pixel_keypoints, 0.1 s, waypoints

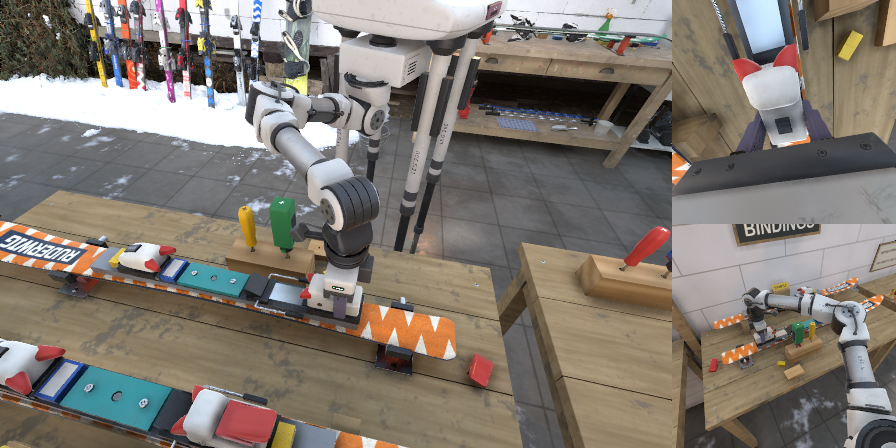R 13 138 570, -2 74 67, 22 -65 73, 48. Base. Camera 604, 3 -74 -67

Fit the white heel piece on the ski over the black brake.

R498541505493626511499588498 B500500500
